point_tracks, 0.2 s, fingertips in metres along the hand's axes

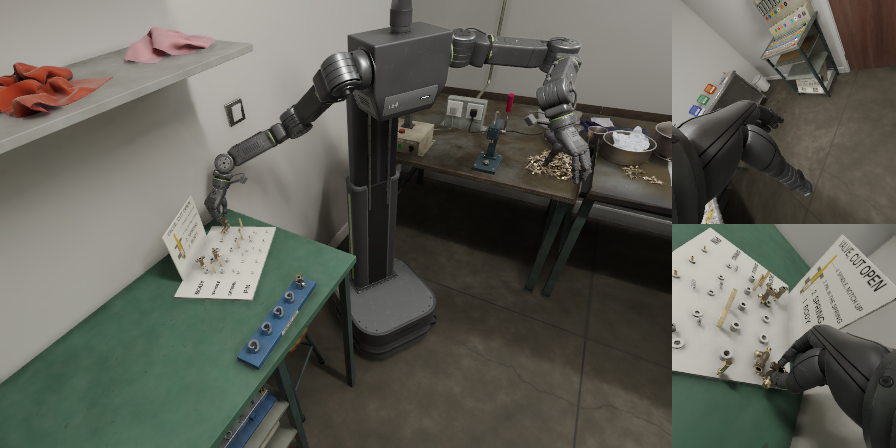R -420 -22 1360, 6 77 64, -47 58 -66, 3, tips 13 29 104, 13 52 105, 6 37 60, -8 34 53, -17 33 48. L 611 -143 1001, 6 77 64, -44 -55 71, 81, tips 13 10 103, 18 -89 104, 3 -90 105, -11 -90 102, -24 -88 86. Base. Camera 880, -6 -77 -64
0: (212.3, 190.1, 1.284)
1: (223.3, 215.1, 1.368)
2: (219.1, 218.7, 1.353)
3 thumb: (0.013, 0.029, 0.104)
4 index: (0.013, 0.052, 0.105)
5 middle: (0.006, 0.037, 0.060)
6 ring: (-0.008, 0.034, 0.053)
7 little: (-0.017, 0.033, 0.048)
10: (575.8, 129.3, 0.924)
11: (544.6, 162.3, 1.036)
12: (576.8, 179.1, 0.965)
13 thumb: (0.013, 0.010, 0.103)
14 index: (0.018, -0.089, 0.104)
15 middle: (0.003, -0.090, 0.105)
16 ring: (-0.011, -0.090, 0.102)
17 little: (-0.024, -0.088, 0.086)
base: (0.000, 0.000, 0.000)

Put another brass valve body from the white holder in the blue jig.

0: (212.1, 188.6, 1.281)
1: (222.9, 214.1, 1.363)
2: (219.2, 217.2, 1.350)
3 thumb: (0.013, 0.033, 0.104)
4 index: (0.014, 0.048, 0.104)
5 middle: (0.006, 0.037, 0.057)
6 ring: (-0.008, 0.034, 0.052)
7 little: (-0.017, 0.033, 0.046)
10: (575.8, 129.2, 0.924)
11: (544.6, 162.3, 1.036)
12: (576.8, 179.1, 0.965)
